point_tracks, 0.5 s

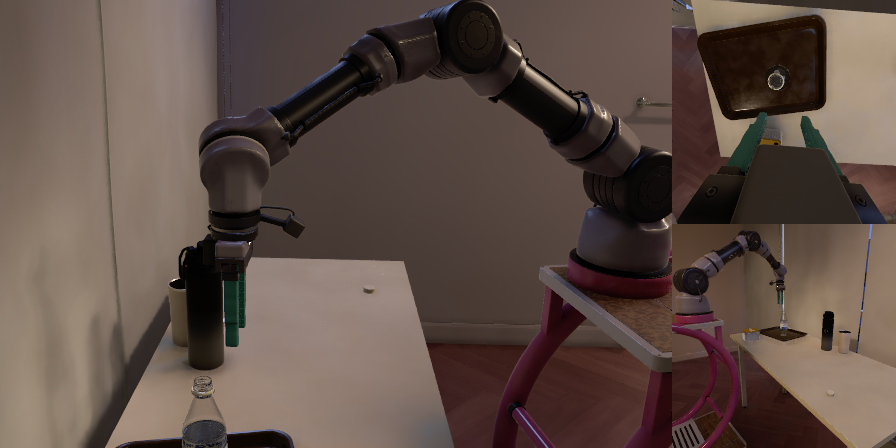R -141 147 994, -3 96 29, 3 -29 96, 50. Camera 723, 3 -96 -29
0: (233.9, 246.4, 0.960)
1: (230.6, 338.0, 0.961)
2: (238.7, 316.7, 1.028)

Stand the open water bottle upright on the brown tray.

0: (250.6, 238.7, 0.967)
1: (247.5, 329.7, 0.968)
2: (254.5, 309.0, 1.035)
